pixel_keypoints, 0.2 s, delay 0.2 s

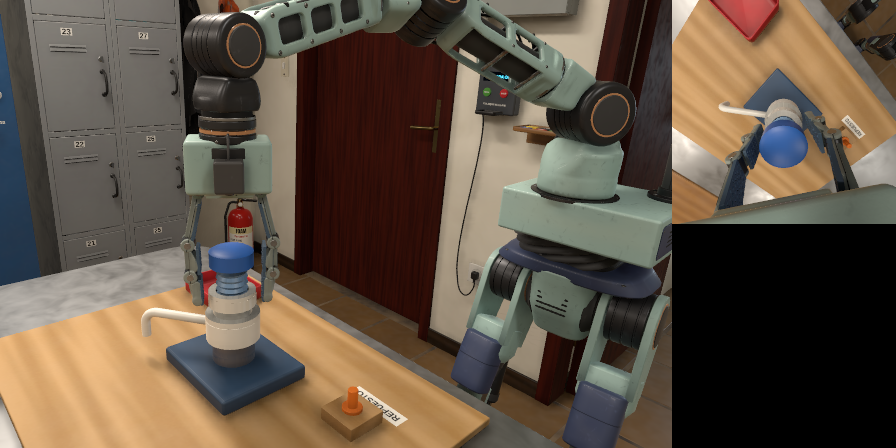R -128 76 636, -3 95 30, 98 -3 20, 70. Camera 408, 4 -95 -31

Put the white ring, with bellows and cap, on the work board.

R394450499375574557420607441
